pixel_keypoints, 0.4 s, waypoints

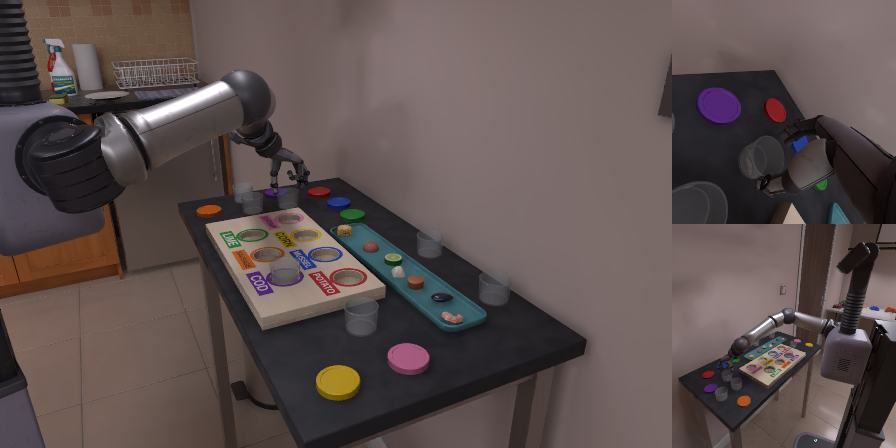R -117 -90 1283, 2 92 39, 81 -24 54, 57, tips 13 5 105, 20 74 105, 5 74 105, -9 33 56. Base. Camera 1336, -2 -92 -40

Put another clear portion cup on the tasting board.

R449380504437457502466446505t500500500i500500500m500500500r500500500 B500500500
